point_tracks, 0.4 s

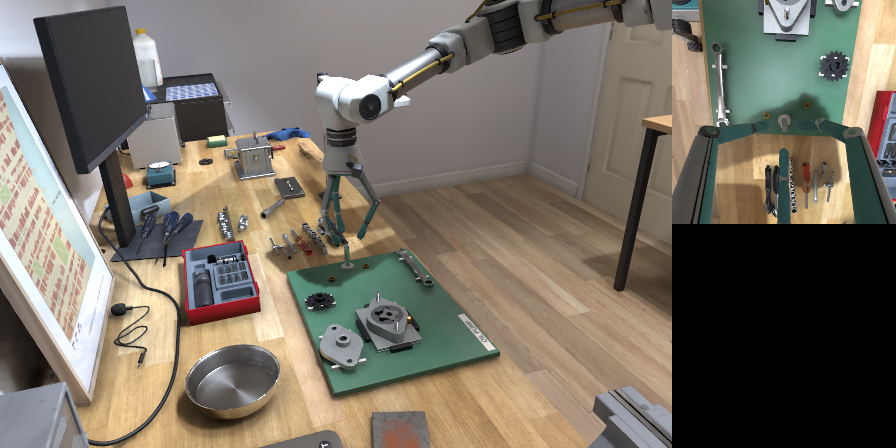R 23 21 1119, 5 90 42, -98 -4 20, 46, tips 0 -30 199, 25 15 199, -26 15 199. Base. Camera 605, -5 -90 -43
0: (342.9, 180.8, 1.068)
1: (360.5, 233.4, 1.112)
2: (330.5, 232.1, 1.126)
3: (0.000, -0.030, 0.199)
4: (0.025, 0.015, 0.199)
5: (-0.026, 0.015, 0.199)
base: (0.000, 0.000, 0.000)

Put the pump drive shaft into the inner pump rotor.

0: (342.3, 180.7, 1.069)
1: (359.9, 233.2, 1.114)
2: (329.8, 231.9, 1.127)
3: (0.000, -0.029, 0.199)
4: (0.025, 0.014, 0.199)
5: (-0.025, 0.014, 0.199)
